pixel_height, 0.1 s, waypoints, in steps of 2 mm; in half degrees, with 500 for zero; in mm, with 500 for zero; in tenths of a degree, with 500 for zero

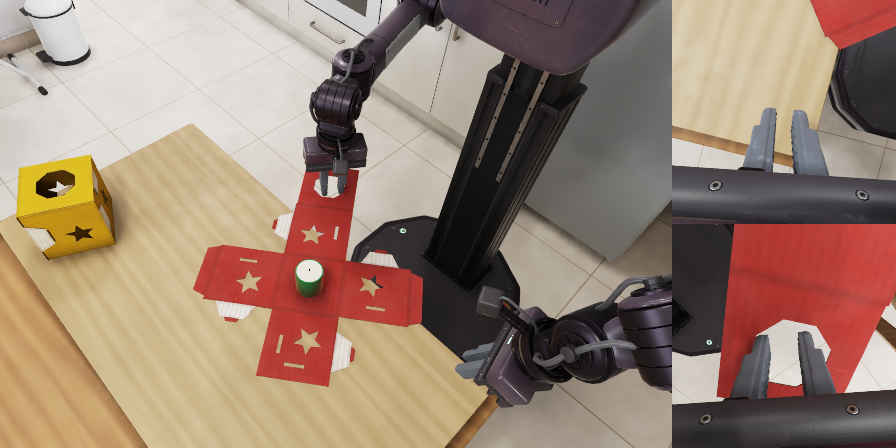R 27 726 649, 0 100 0, -98 0 -18, 22. L 210 629 252, -33 91 24, 59 0 81, 12. Base. Camera 1495, 4 79 61, 100 -5 0

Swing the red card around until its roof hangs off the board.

R358192384499477499500 L469363433500500500500 B500500500
